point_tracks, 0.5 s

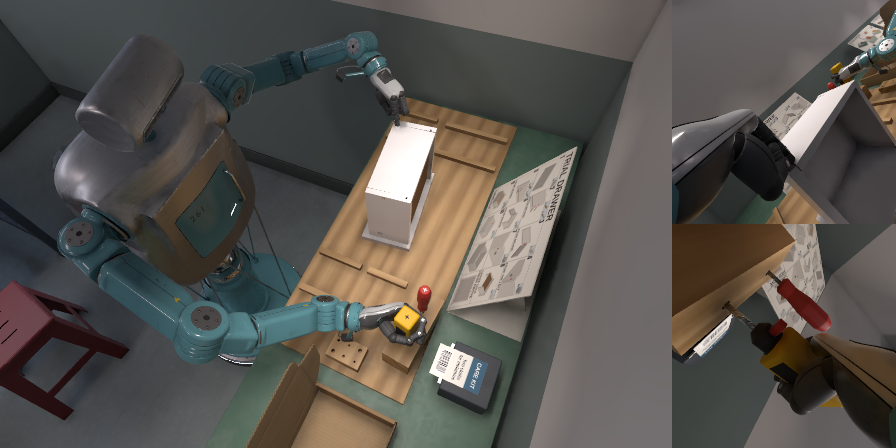R 181 253 973, 65 59 -47, 72 -67 16, 0, tips 18 54 99, 24 49 111, 5 41 99. L 164 -275 1229, 30 79 53, -49 -35 80, 0, tips 21 -44 80, 17 -48 125, 6 -44 75. Base. Camera 1172, -11 -51 -85
0: (380.8, 304.1, 1.030)
1: (417.0, 345.6, 0.971)
2: (423.6, 338.9, 0.975)
3: (0.018, 0.054, 0.099)
4: (0.024, 0.049, 0.111)
5: (0.005, 0.041, 0.099)
10: (385.2, 77.5, 1.165)
11: (393.8, 119.9, 1.237)
12: (398.3, 121.2, 1.221)
13: (0.021, -0.044, 0.080)
14: (0.017, -0.048, 0.125)
15: (0.006, -0.044, 0.075)
base: (0.000, 0.000, 0.000)

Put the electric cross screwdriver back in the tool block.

0: (381.5, 305.8, 1.038)
1: (417.4, 347.2, 0.980)
2: (423.9, 340.6, 0.983)
3: (0.025, 0.077, 0.079)
4: (0.017, 0.036, 0.101)
5: (0.006, 0.030, 0.085)
10: (386.3, 81.1, 1.172)
11: (394.3, 122.9, 1.245)
12: (398.8, 124.3, 1.229)
14: (0.016, -0.053, 0.125)
15: (0.006, -0.043, 0.075)
